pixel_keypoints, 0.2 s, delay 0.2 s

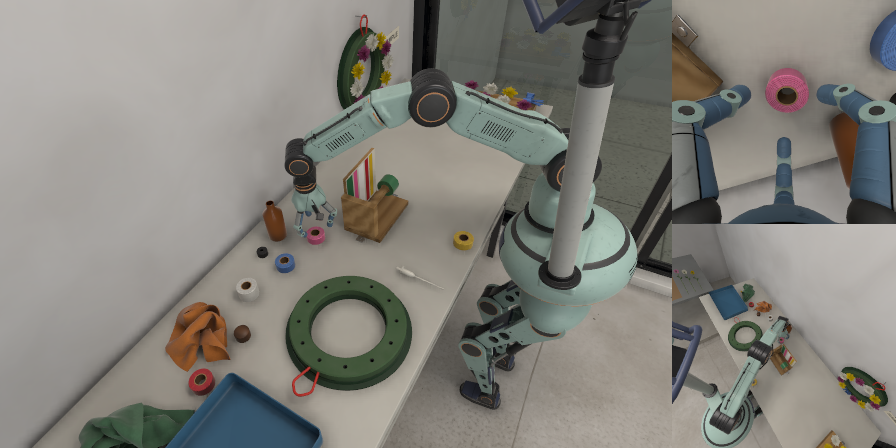R -65 -4 1291, 11 65 75, -99 -2 16, 75, tips 0 -45 146, 39 22 147, -39 23 147. Base. Camera 1805, -9 -71 -69

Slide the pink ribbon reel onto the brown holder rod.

R472469522492510521464509519t500505500i496498500m504497500 B500500500
